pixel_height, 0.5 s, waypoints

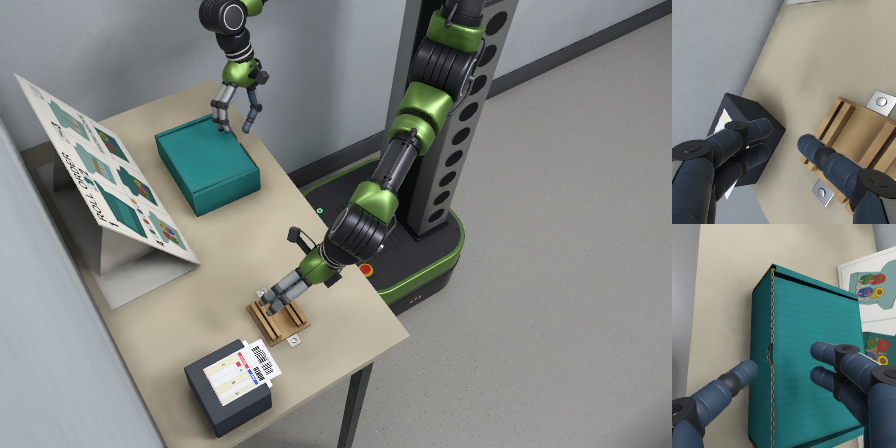R -162 1053 993, -12 75 -65, -67 -54 -50, 44, tips 0 -31 145, 12 30 147, -12 29 146. L -55 1060 563, -72 59 -36, 28 72 63, 22, tips 0 20 146, 12 -19 147, -12 -19 146. Base. Camera 1152, 5 82 57, 100 -6 0

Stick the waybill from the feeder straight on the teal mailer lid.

R235125100500500500501t500500500i500500500m500501500 L282346082457517489499t500500500i500500500m500500500 B500500500
